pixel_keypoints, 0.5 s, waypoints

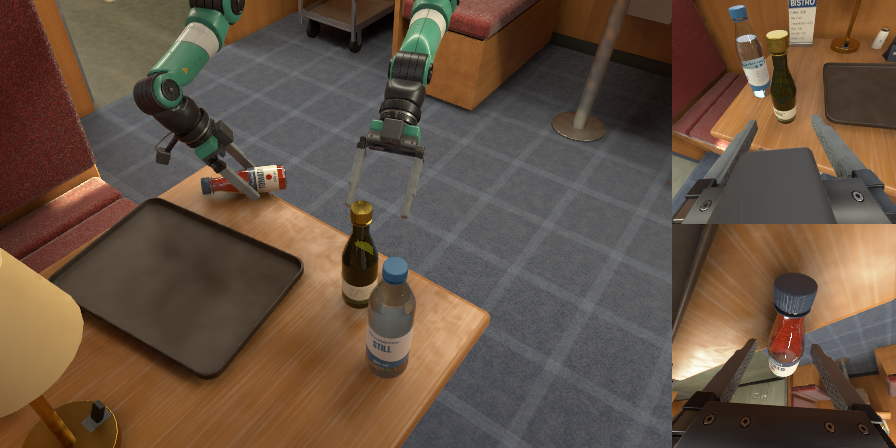R -167 -87 1070, 53 53 66, -19 -68 71, 80. L 67 -31 880, -25 95 -21, -95 -20 23, 80. Base. Camera 704, -1 -72 -69

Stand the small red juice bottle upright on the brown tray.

R378382509420463509416416508 L557369500 B500500500
